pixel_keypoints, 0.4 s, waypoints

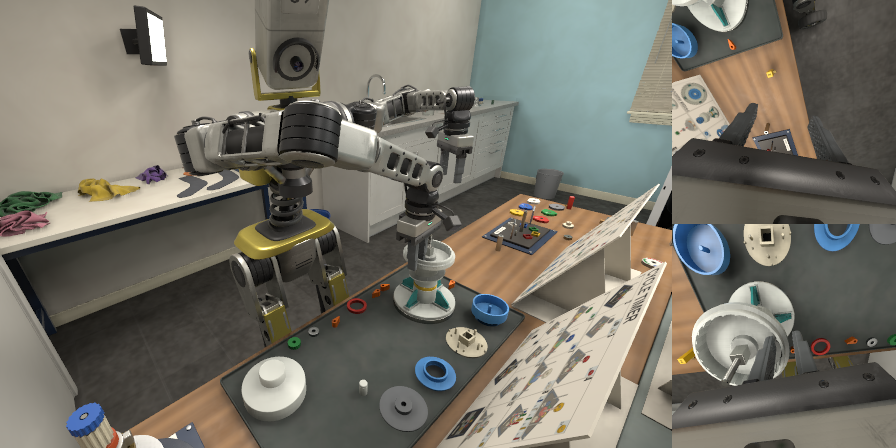R 188 88 756, 4 90 44, -69 34 -64, 24. L 336 -144 952, 4 90 44, -21 -42 88, 70. Base. Camera 578, -3 -90 -44

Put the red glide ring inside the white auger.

R584470483585536485575547484 L617363500 B500500500
